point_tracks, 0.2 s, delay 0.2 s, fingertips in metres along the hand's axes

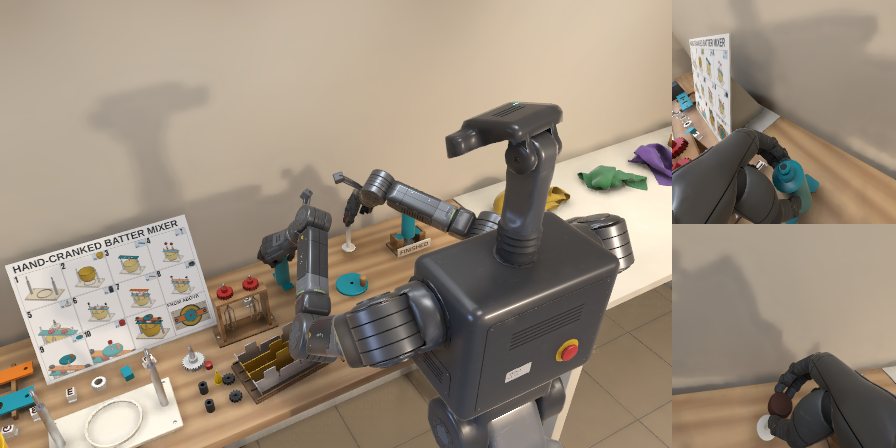R 38 -16 1610, -34 74 58, 11 -59 80, 26, tips 15 27 124, 24 67 125, 6 68 125, -9 40 61, -21 40 55. L -153 93 1515, 4 55 83, 100 -4 -2, 34, tips 15 -22 124, 24 -71 125, 6 -70 125, -10 -40 60, -21 -40 54. Base. Camera 1059, -4 -81 -58
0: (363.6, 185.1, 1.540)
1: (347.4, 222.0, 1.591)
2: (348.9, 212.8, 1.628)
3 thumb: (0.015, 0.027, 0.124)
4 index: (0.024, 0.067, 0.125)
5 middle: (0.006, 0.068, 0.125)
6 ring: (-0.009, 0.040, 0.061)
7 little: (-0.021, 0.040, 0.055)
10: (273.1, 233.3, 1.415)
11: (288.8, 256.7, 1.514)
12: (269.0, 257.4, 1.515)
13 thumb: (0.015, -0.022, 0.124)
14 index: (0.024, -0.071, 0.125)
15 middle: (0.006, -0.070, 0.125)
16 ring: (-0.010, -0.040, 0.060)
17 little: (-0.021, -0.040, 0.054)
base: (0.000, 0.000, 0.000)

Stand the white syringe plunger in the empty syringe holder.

0: (373.4, 185.5, 1.482)
1: (356.6, 222.3, 1.539)
2: (357.3, 215.9, 1.564)
3 thumb: (0.017, 0.048, 0.118)
4 index: (0.023, 0.056, 0.122)
5 middle: (0.006, 0.057, 0.121)
6 ring: (-0.009, 0.040, 0.058)
7 little: (-0.021, 0.040, 0.053)
10: (281.8, 226.3, 1.355)
11: (298.1, 252.3, 1.450)
12: (283.8, 250.7, 1.458)
13 thumb: (0.016, -0.040, 0.120)
14 index: (0.023, -0.061, 0.123)
15 middle: (0.006, -0.063, 0.123)
16 ring: (-0.010, -0.041, 0.058)
17 little: (-0.021, -0.041, 0.052)
